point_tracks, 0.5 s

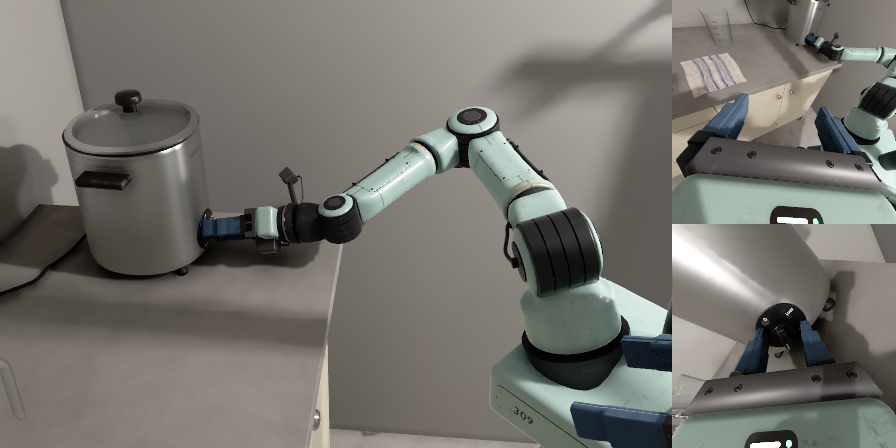R -208 12 1188, -96 9 26, 27 14 95, 46. L 234 135 570, -68 6 73, 66 -40 64, 94. Camera 692, -1 -85 -53
0: (280.1, 223.6, 1.156)
1: (206.9, 227.0, 1.156)
2: (223.6, 232.1, 1.219)
10: (780.9, 402.2, 0.482)
11: (640.0, 348.6, 0.606)
12: (586.4, 423.8, 0.533)

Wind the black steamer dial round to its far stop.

0: (312.2, 190.7, 1.111)
1: (232.0, 197.2, 1.099)
2: (258.2, 207.3, 1.193)
10: (781.7, 402.4, 0.482)
11: (640.6, 348.8, 0.606)
12: (587.0, 423.8, 0.533)
